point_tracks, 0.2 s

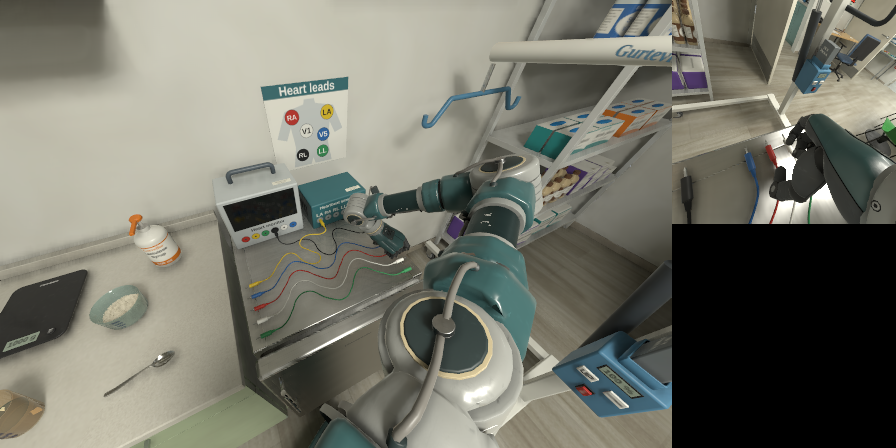R 179 81 754, 8 53 85, 93 27 -26, 21, tips 16 21 106, 17 72 108, 7 44 74, -10 40 66, -21 39 60. Base. Head -53 44. Camera 1476, 0 -71 -70
0: (393.1, 229.0, 0.653)
1: (382.2, 245.2, 0.760)
2: (394.4, 248.9, 0.749)
3: (0.016, 0.021, 0.106)
4: (0.017, 0.072, 0.108)
5: (0.007, 0.044, 0.074)
6: (-0.010, 0.040, 0.066)
7: (-0.021, 0.039, 0.060)
base: (0.000, 0.000, 0.000)
head: (-0.924, 0.772)

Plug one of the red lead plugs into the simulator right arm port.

0: (396.0, 233.3, 0.678)
1: (386.2, 248.6, 0.784)
2: (396.4, 251.9, 0.774)
3: (0.017, 0.025, 0.106)
4: (0.018, 0.067, 0.108)
6: (-0.010, 0.040, 0.065)
7: (-0.022, 0.039, 0.059)
